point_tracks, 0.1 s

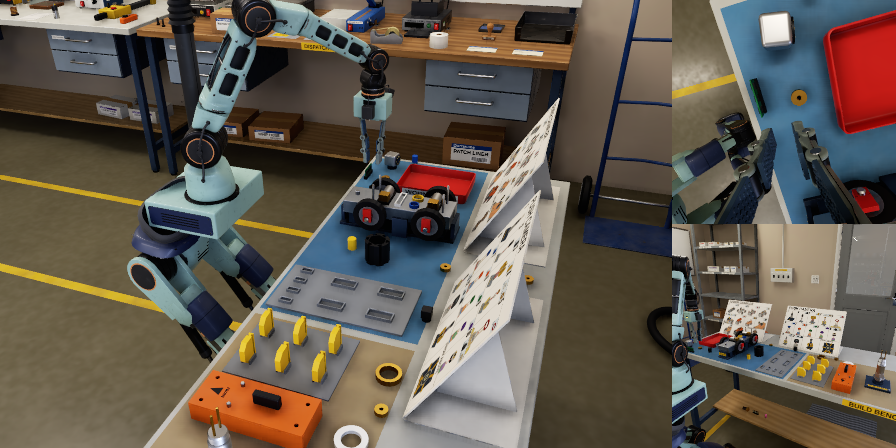R 106 -198 1798, 2 86 51, 93 17 -33, 24. Base. Camera 848, -3 -86 -51
0: (371.9, 115.1, 1.737)
1: (364.5, 153.6, 1.805)
2: (378.9, 155.5, 1.791)
base: (0.000, 0.000, 0.000)

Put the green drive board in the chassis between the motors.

0: (369.8, 114.8, 1.777)
1: (362.6, 152.4, 1.846)
2: (376.7, 154.3, 1.832)
